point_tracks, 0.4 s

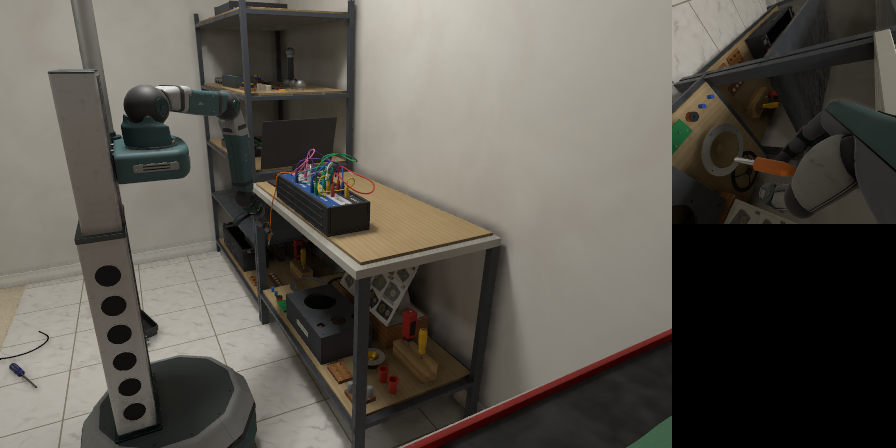R -278 36 1866, 53 77 36, -23 -28 93, 12, tips 15 27 124, 15 66 125, 7 44 73. Base. Camera 1339, 0 -94 -35
0: (252.3, 209.3, 1.822)
1: (269.5, 232.6, 1.851)
2: (268.8, 230.3, 1.881)
3: (0.015, 0.027, 0.124)
4: (0.015, 0.066, 0.125)
5: (0.007, 0.044, 0.073)
base: (0.000, 0.000, 0.000)

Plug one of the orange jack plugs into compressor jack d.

0: (253.7, 208.0, 1.827)
1: (269.4, 232.4, 1.850)
2: (269.0, 230.4, 1.881)
3: (0.015, 0.028, 0.124)
5: (0.007, 0.044, 0.075)
